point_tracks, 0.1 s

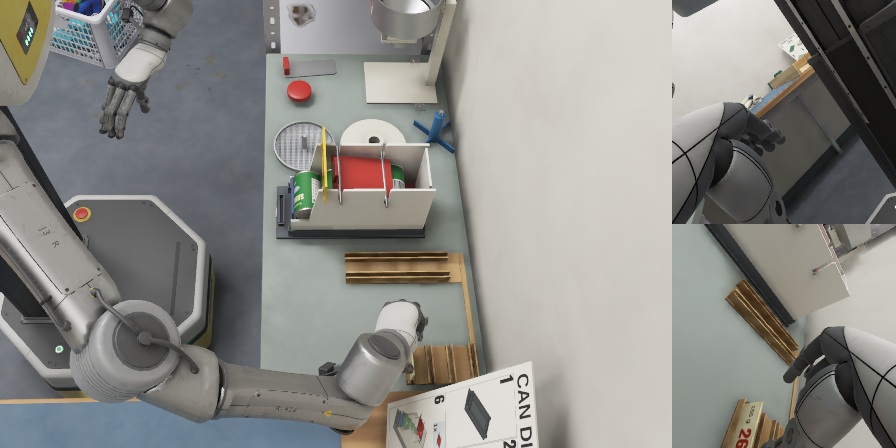R 122 202 1160, 35 48 80, 14 -87 46, 46, tips 12 9 134, 16 93 135, 7 47 80, -11 43 71. L -419 -213 1355, -22 79 57, 31 -50 81, 104, tips 9 10 133, 25 -112 135, 7 -113 135, -11 -113 131. Base. Camera 1188, 5 -49 -87
0: (386.2, 315.4, 1.064)
1: (404.6, 360.3, 1.145)
2: (408.2, 323.6, 1.175)
3: (0.012, 0.009, 0.134)
4: (0.016, 0.093, 0.135)
5: (0.007, 0.047, 0.080)
6: (-0.011, 0.043, 0.071)
10: (127.3, 60.0, 1.286)
11: (141.4, 104.8, 1.405)
12: (106.6, 127.9, 1.305)
13: (0.009, 0.010, 0.133)
14: (0.025, -0.112, 0.135)
15: (0.007, -0.113, 0.135)
16: (-0.011, -0.113, 0.131)
base: (0.000, 0.000, 0.000)

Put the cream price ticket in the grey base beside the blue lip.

0: (392.2, 327.2, 1.076)
1: (411.1, 371.3, 1.156)
2: (410.0, 335.0, 1.190)
3: (0.011, 0.009, 0.134)
5: (0.007, 0.048, 0.080)
6: (-0.011, 0.044, 0.071)
10: (127.5, 59.9, 1.287)
11: (141.4, 104.8, 1.405)
12: (106.7, 127.7, 1.305)
15: (0.006, -0.113, 0.135)
